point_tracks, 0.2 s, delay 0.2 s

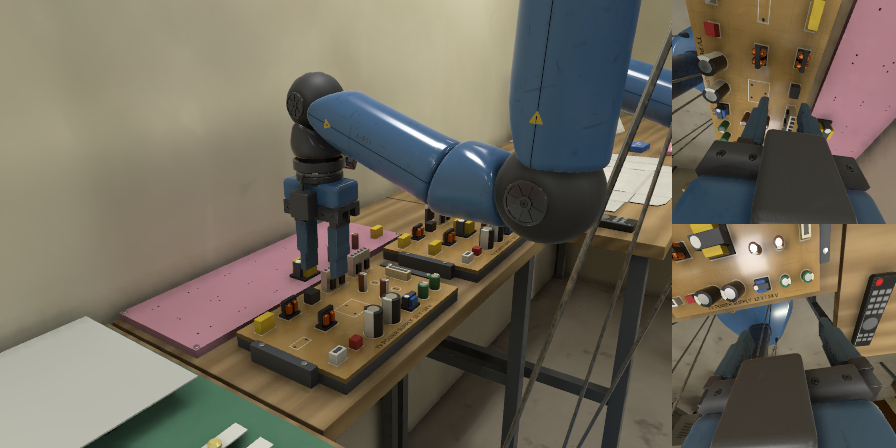R 374 -60 988, 4 94 34, 61 -29 74, 94. L -17 55 777, 4 95 32, -79 -17 59, 43. Camera 382, -4 -94 -34
0: (550.0, 122.6, 0.948)
1: (532.5, 197.8, 0.946)
2: (553.9, 182.4, 1.030)
10: (318.9, 179.6, 0.738)
11: (306.0, 257.6, 0.795)
12: (340.6, 267.1, 0.758)

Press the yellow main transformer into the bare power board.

0: (550.4, 122.7, 0.948)
1: (532.9, 197.8, 0.946)
2: (554.3, 182.5, 1.030)
10: (300.4, 167.9, 0.831)
11: (289.9, 238.2, 0.889)
12: (320.0, 246.1, 0.852)
